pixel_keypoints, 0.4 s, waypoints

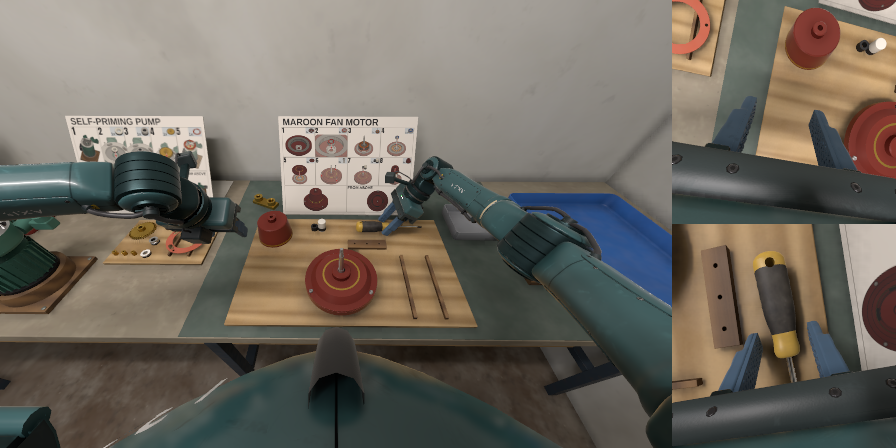R 147 2 714, -50 64 59, -4 -70 72, 48. L -224 14 485, 1 30 95, 100 1 -1, 56. Base. Head 0 45. Camera 1337, 0 -71 -70

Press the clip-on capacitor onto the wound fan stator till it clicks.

R577446469 L356478500 B500500500
